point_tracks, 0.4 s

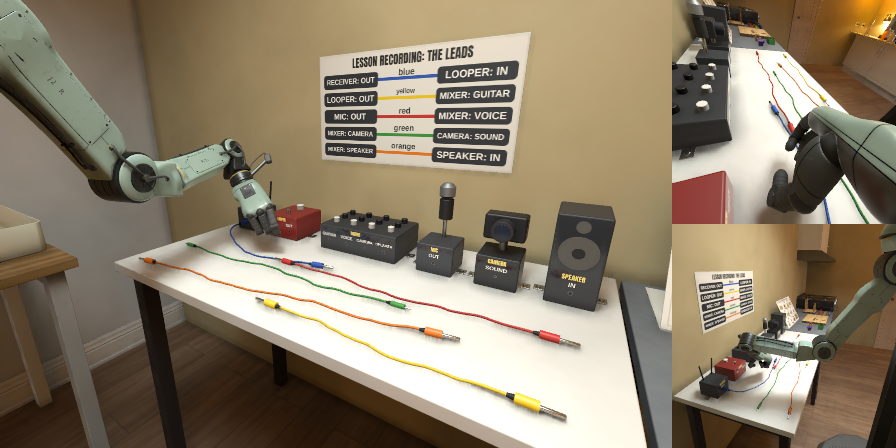R -172 23 1014, 34 81 47, 33 36 -87, 21, tips 22 28 129, 23 84 130, 8 52 90, -13 48 80. Base. Camera 375, -1 -96 -30
0: (256.6, 195.6, 0.957)
1: (274.0, 228.3, 1.031)
2: (276.6, 233.7, 0.996)
3: (0.022, 0.028, 0.129)
4: (0.023, 0.084, 0.130)
5: (0.008, 0.052, 0.090)
6: (-0.013, 0.048, 0.080)
base: (0.000, 0.000, 0.000)

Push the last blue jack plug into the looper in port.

0: (276.8, 204.8, 0.911)
1: (297.1, 240.0, 0.973)
2: (297.9, 245.7, 0.935)
4: (0.022, 0.084, 0.130)
base: (0.000, 0.000, -0.001)
